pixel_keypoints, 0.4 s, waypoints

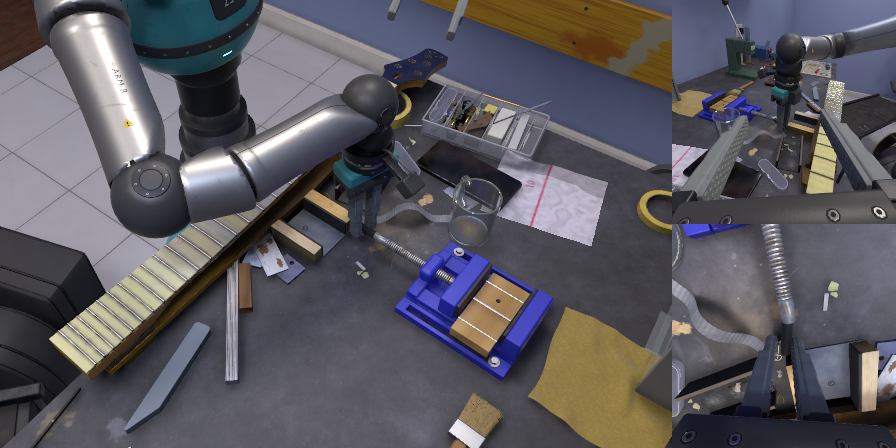R 40 1 904, 0 63 77, -82 44 -36, 16. L 128 -300 898, -32 83 -46, -94 -34 5, 80. Camera 719, 0 -63 -77

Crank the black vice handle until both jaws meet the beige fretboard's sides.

R528416498536494498515509499 L604130500
